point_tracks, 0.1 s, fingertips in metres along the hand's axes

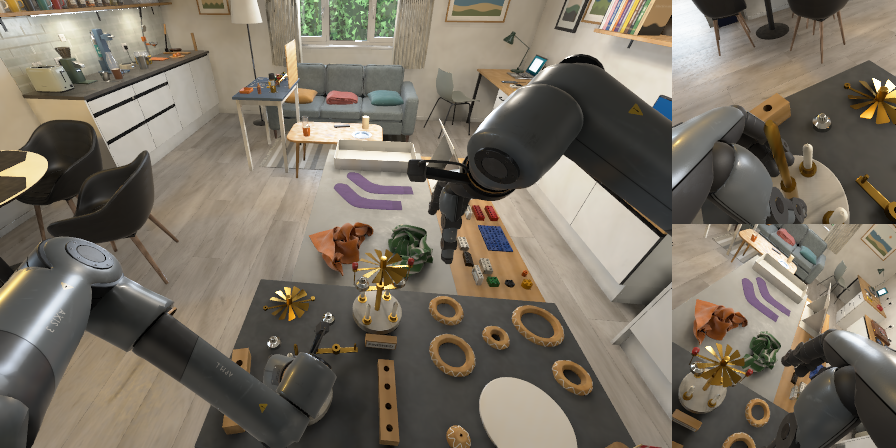R 175 9 487, 0 79 62, 17 -61 78, 96, tips 17 -13 122, 29 106 123, 6 107 125, -18 107 121. L -85 326 671, 29 47 83, 95 -2 -31, 33, tips 17 -22 124, 26 -72 124, 6 -71 124, -13 -40 67. Base. Camera 792, 0 -79 -62
0: (461.9, 160.8, 0.414)
1: (446.7, 252.9, 0.442)
2: (439.2, 208.2, 0.532)
3 thumb: (0.017, -0.013, 0.122)
4 index: (0.029, 0.106, 0.123)
5 middle: (0.006, 0.107, 0.125)
6 ring: (-0.018, 0.107, 0.121)
10: (272.0, 364.5, 0.571)
11: (307.7, 370.5, 0.663)
12: (286.0, 367.4, 0.680)
13 thumb: (0.017, -0.022, 0.124)
14 index: (0.026, -0.072, 0.124)
15 middle: (0.006, -0.071, 0.124)
16 ring: (-0.013, -0.040, 0.067)
base: (0.000, 0.000, 0.000)

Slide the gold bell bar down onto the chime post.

0: (461.9, 160.7, 0.413)
1: (446.8, 253.0, 0.442)
2: (439.2, 208.2, 0.532)
10: (269.9, 356.1, 0.553)
11: (306.9, 363.4, 0.644)
12: (284.7, 360.5, 0.661)
15 middle: (0.006, -0.072, 0.124)
